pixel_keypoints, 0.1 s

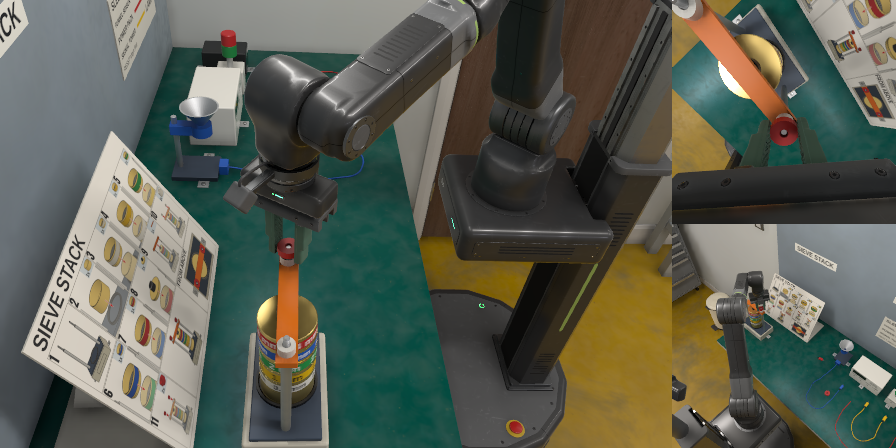R -63 31 755, -6 73 68, -88 -37 31, 28. Base. Camera 1602, 6 -73 -68

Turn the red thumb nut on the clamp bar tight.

R452426501472547497433519504 B500500500
